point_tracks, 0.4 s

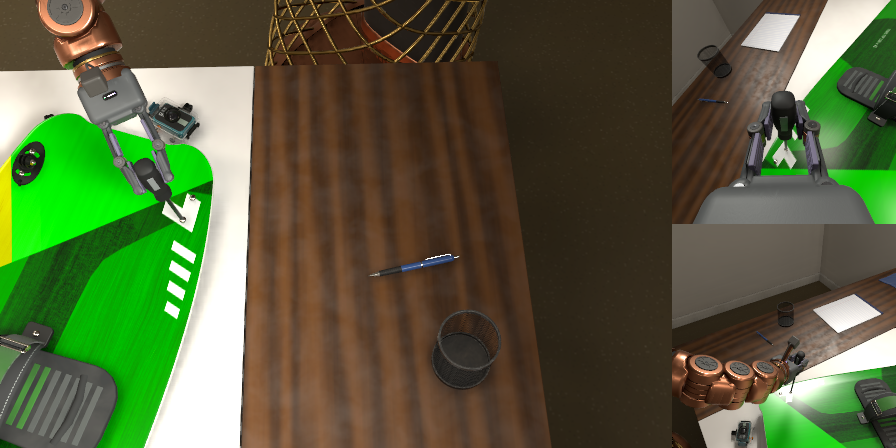R -236 -60 1007, 41 91 9, -90 42 -9, 26. Camera 1082, -1 -46 -89
0: (108.7, 89.5, 0.996)
1: (166.7, 168.6, 1.009)
2: (133.1, 183.7, 1.005)

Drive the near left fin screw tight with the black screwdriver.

0: (136.4, 82.6, 0.998)
1: (159.2, 175.6, 1.007)
2: (142.8, 177.9, 1.007)
